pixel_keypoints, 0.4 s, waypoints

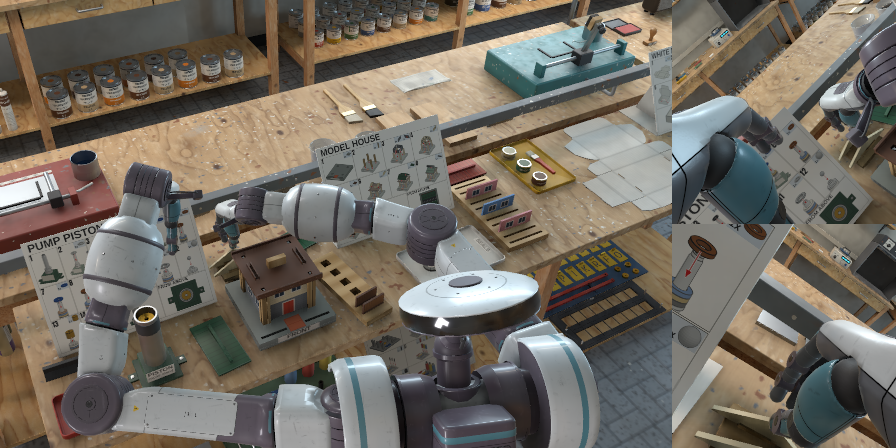R -294 43 1993, -7 70 71, -48 -65 59, 10, tips 22 43 154, 33 72 155, 9 73 154. L -392 8 1712, -3 75 66, 16 65 -74, 119, tips 22 14 152, 30 -130 154, 6 -130 154. Camera 1449, 3 -75 -66

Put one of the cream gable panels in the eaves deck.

R395492513398543512393530514t500500500i500500500m500500500 L330445500
